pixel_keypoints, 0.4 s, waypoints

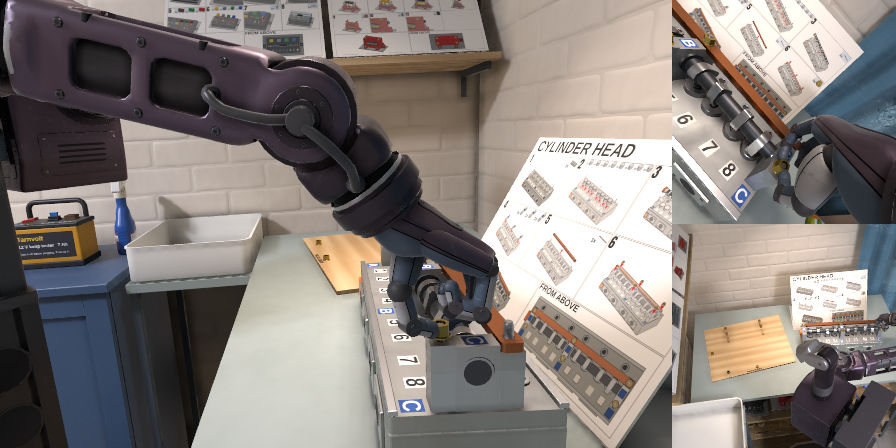R 84 88 345, 5 98 21, 98 -8 16, 2, tips 9 29 91, 20 49 92, 5 38 58, -8 33 53, -18 33 48. Base. Camera 294, -5 -98 -21

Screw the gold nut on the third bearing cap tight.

R605441500593667501614663499t507506497i497493497m500500499r500500500l500500500
